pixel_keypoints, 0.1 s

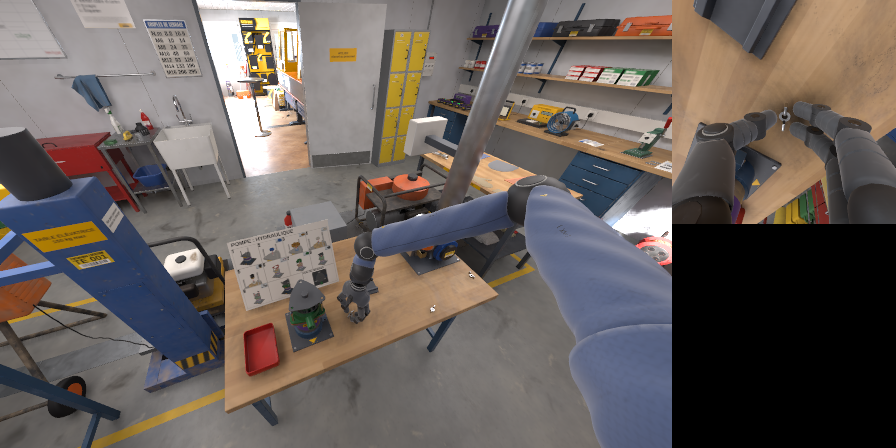R 61 360 912, -10 78 61, 78 45 -44, 18, tips 0 -21 176, 15 21 178, -15 19 178. Base. Camera 883, 0 -77 -64

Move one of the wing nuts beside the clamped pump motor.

R518604500508624504520636495t500491500i500506500m500509500
